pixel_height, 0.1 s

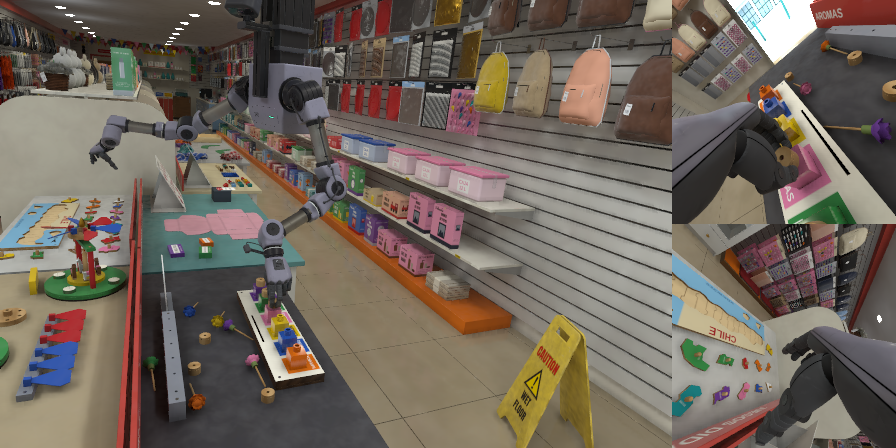R -1062 417 2096, 1 82 58, -96 -16 24, 96, tips 15 -12 123, 26 105 124, 5 106 125, -16 106 122, -40 102 103. L -150 653 1286, 1 100 0, -37 0 93, 24, tips 16 -28 124, 22 -65 125, 5 -68 125, -11 -40 60, -27 -38 54. Base. Camera 745, 2 28 96, 100 -8 0

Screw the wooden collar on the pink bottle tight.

R103163329500500500500 L272300091500557501485t500481494i499509498m500509497r500499497l500499498 B500500500
